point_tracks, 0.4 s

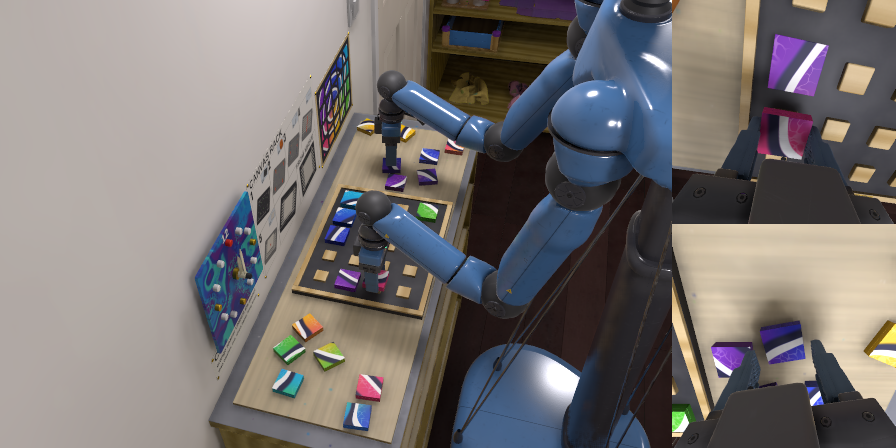R 154 -196 1935, 5 71 70, 8 -71 70, 60. L 92 124 1621, 6 70 71, 29 -69 66, 50. Base. Camera 1299, -6 -70 -71
0: (390.6, 117.2, 1.850)
1: (390.1, 161.7, 1.906)
2: (390.9, 143.3, 1.963)
10: (373.5, 240.9, 1.536)
11: (378.3, 265.3, 1.644)
12: (370.6, 287.7, 1.597)
base: (0.000, 0.000, 0.000)

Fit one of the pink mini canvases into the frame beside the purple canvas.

0: (390.6, 120.9, 1.857)
1: (390.1, 165.2, 1.913)
2: (391.0, 146.7, 1.970)
10: (373.0, 243.5, 1.542)
11: (377.5, 268.6, 1.648)
12: (370.5, 289.1, 1.605)
